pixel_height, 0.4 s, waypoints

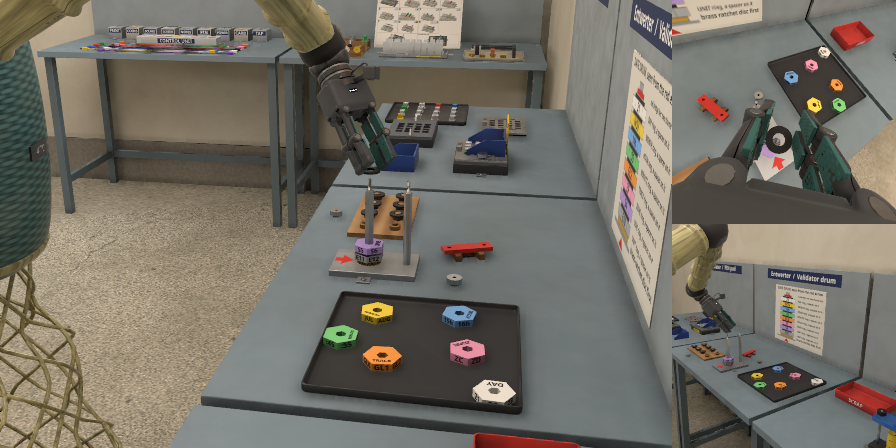R 61 382 1309, 38 74 -55, -82 0 -57, 35. Base. Camera 591, 0 36 93, 100 1 0

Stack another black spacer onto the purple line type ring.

R371197136500500500490 B500500500
